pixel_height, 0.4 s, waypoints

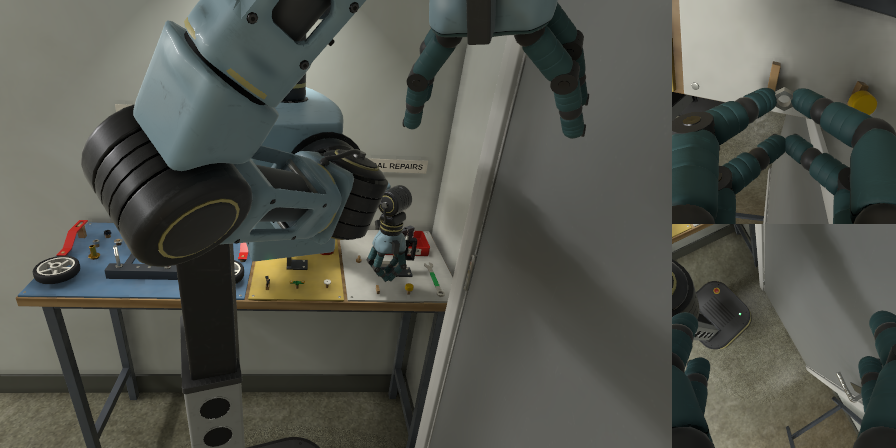R 139 74 380, 31 86 41, 89 -12 -44, 112, tips 19 -66 131, 19 66 131, -19 66 131, -19 -66 131. L 176 662 990, 1 100 0, 96 -1 27, 8, tips 19 12 130, 19 -12 131, -19 -5 128, -19 7 129. Base. Camera 731, 3 46 89, 100 -6 0

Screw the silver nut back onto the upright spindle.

R490103657500500500500 L402239147500380501492t500492497i500511496m500505498r500495498 B500500500
